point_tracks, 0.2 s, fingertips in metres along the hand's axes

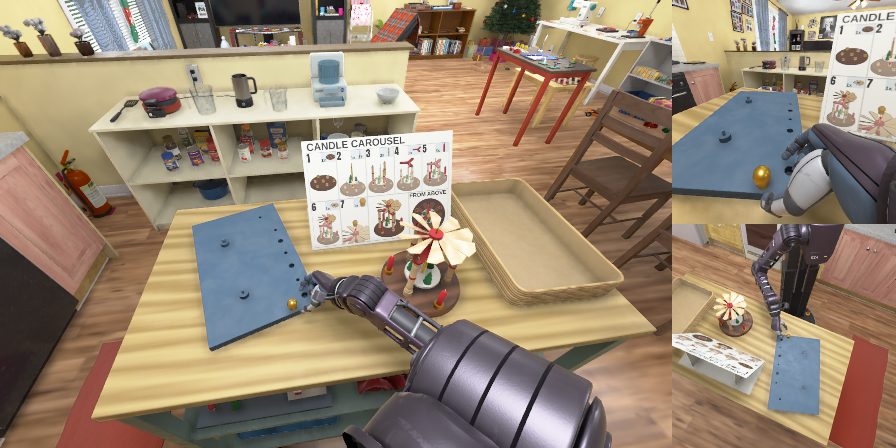R -78 175 653, -63 63 46, -17 -68 71, 30, tips 13 10 105, 13 68 105, 5 36 62, -8 34 56, -18 33 50. Base. Head -43 44. Camera 640, 0 -72 -70
0: (333.8, 268.7, 0.598)
1: (303.2, 306.2, 0.635)
2: (301.4, 287.9, 0.671)
3 thumb: (0.013, 0.010, 0.105)
4 index: (0.013, 0.068, 0.105)
5 middle: (0.005, 0.036, 0.062)
6 ring: (-0.008, 0.034, 0.056)
7 little: (-0.018, 0.033, 0.050)
base: (0.000, 0.000, 0.000)
head: (-0.756, 0.769)

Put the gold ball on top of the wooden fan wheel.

0: (332.5, 270.1, 0.601)
1: (302.1, 307.3, 0.638)
2: (300.4, 289.1, 0.673)
5 middle: (0.005, 0.036, 0.063)
